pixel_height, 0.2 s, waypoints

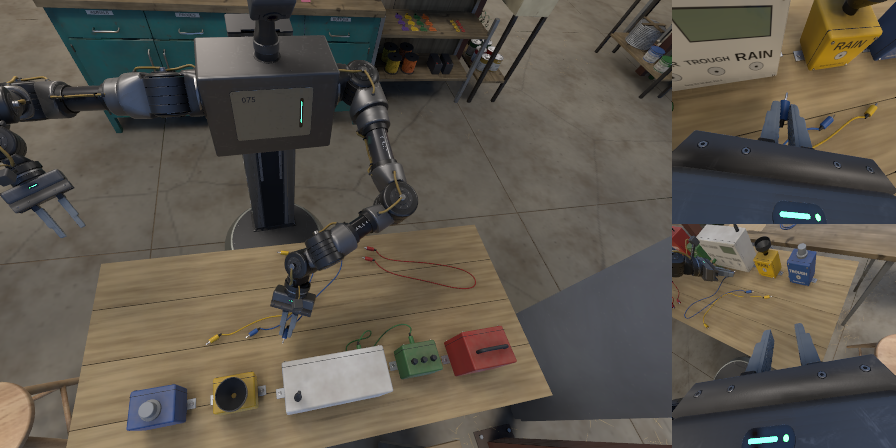R -522 712 387, 54 64 -55, -72 1 -70, 30. L -25 944 228, -16 73 -66, -97 0 23, 12. Camera 1020, 10 85 52, 99 -12 0

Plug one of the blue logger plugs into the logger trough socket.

R070227308500500500500 L303331073500474500488
